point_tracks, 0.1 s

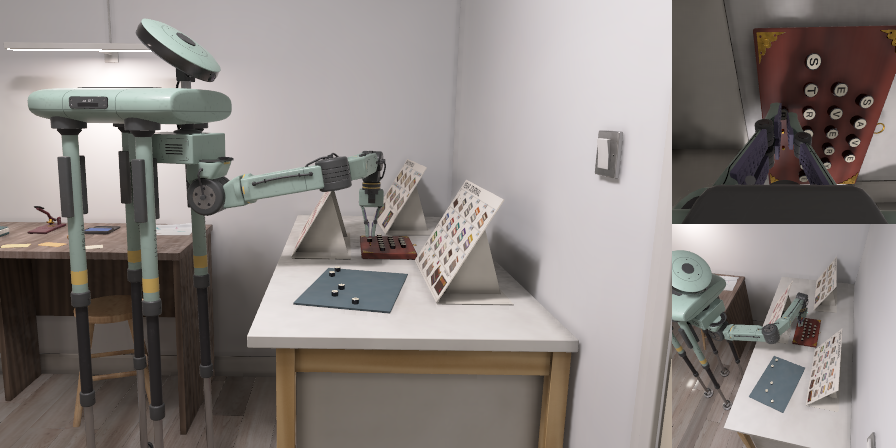R 120 26 2024, -1 98 19, 100 2 -4, 7. Base. Camera 462, 1 -98 -19
0: (370.2, 196.4, 2.002)
1: (365.6, 230.4, 2.025)
2: (373.2, 230.6, 2.024)
base: (0.000, 0.000, 0.000)

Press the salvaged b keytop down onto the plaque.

0: (372.3, 192.6, 1.973)
1: (365.0, 227.0, 1.997)
2: (378.0, 227.4, 1.993)
